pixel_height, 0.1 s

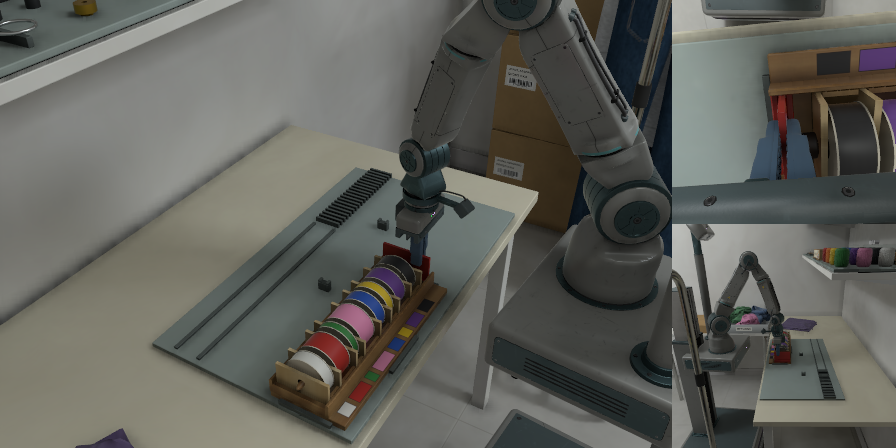R 143 812 1058, 0 100 0, -53 0 -85, 5. Base. Camera 897, -1 57 82, 100 2 0

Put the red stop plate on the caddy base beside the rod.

R417260076500500500495
